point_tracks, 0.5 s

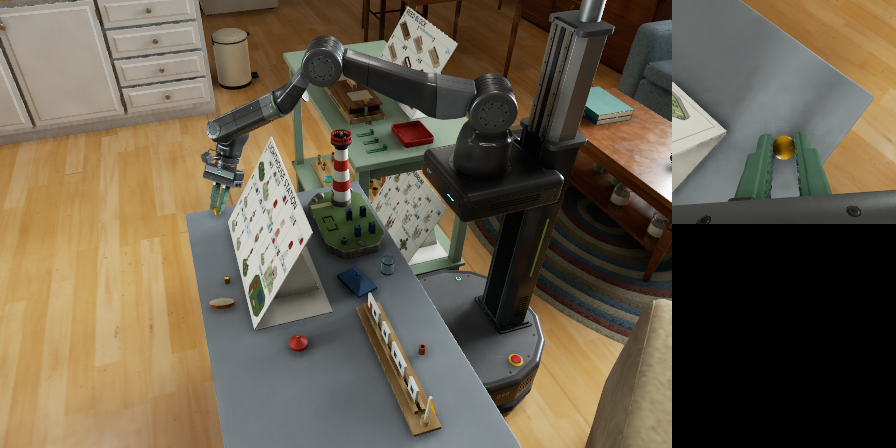R -352 -52 1595, -24 95 18, -88 -30 36, 17. Base. Camera 1739, -1 -77 -63
0: (224.5, 166.3, 1.573)
1: (221.2, 207.4, 1.589)
2: (211.2, 203.9, 1.602)
base: (0.000, 0.000, 0.000)

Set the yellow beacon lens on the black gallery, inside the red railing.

0: (241.2, 138.4, 1.542)
1: (243.6, 180.7, 1.557)
2: (232.5, 179.4, 1.562)
